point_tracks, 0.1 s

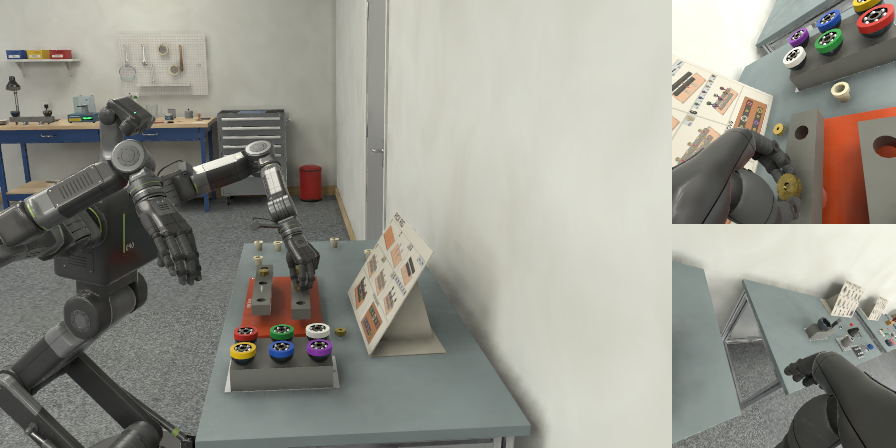R -301 84 1166, 1 96 27, 72 18 -67, 96, tips 15 -12 123, 21 106 124, 4 106 125, -13 107 122, -28 104 102. L -101 170 1711, 1 96 27, -60 -21 77, 22, tips 15 -28 124, 24 -64 125, 6 -65 126, -10 -42 56, -22 -42 51. Base. Camera 706, -1 -97 -26
0: (171.9, 206.1, 1.134)
1: (160.8, 260.6, 1.205)
2: (193.8, 274.7, 1.127)
3: (0.015, -0.012, 0.123)
4: (0.021, 0.106, 0.124)
5: (0.004, 0.106, 0.125)
6: (-0.013, 0.107, 0.122)
7: (-0.028, 0.104, 0.102)
10: (297.8, 242.9, 1.678)
11: (294.8, 281.8, 1.727)
12: (303.1, 286.1, 1.695)
13: (0.015, -0.028, 0.124)
14: (0.024, -0.064, 0.125)
15: (0.006, -0.065, 0.126)
16: (-0.010, -0.042, 0.056)
17: (-0.022, -0.042, 0.051)
base: (0.000, 0.000, 0.000)

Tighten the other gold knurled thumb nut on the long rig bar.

0: (171.7, 206.5, 1.134)
1: (160.5, 260.9, 1.205)
2: (193.5, 275.0, 1.127)
10: (298.0, 242.6, 1.678)
11: (297.3, 282.1, 1.721)
12: (300.1, 285.3, 1.697)
13: (0.017, -0.045, 0.119)
14: (0.023, -0.054, 0.123)
15: (0.006, -0.056, 0.121)
16: (-0.010, -0.044, 0.055)
17: (-0.021, -0.042, 0.051)
